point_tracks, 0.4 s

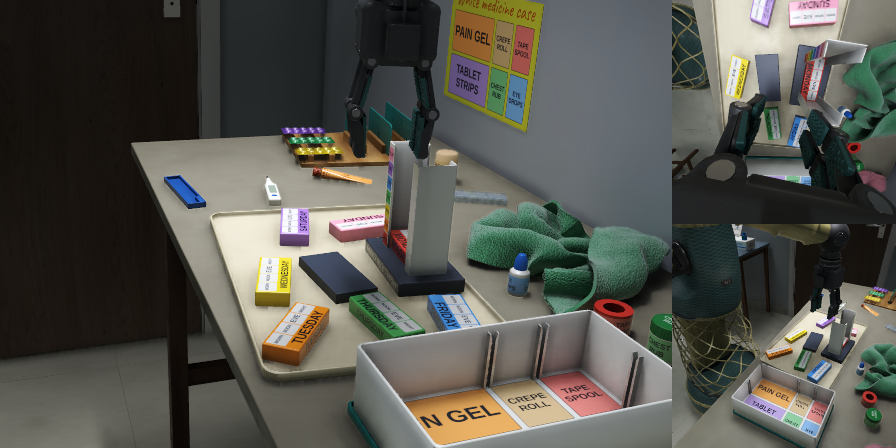R 58 -95 882, -5 93 37, 99 1 10, 56. Camera 419, 5 -93 -36
0: (396.0, 25.9, 0.838)
1: (353.7, 135.8, 0.878)
2: (421.3, 137.4, 0.886)

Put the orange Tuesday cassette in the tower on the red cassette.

0: (360.2, 75.1, 0.807)
1: (317.4, 184.8, 0.852)
2: (388.3, 189.7, 0.850)
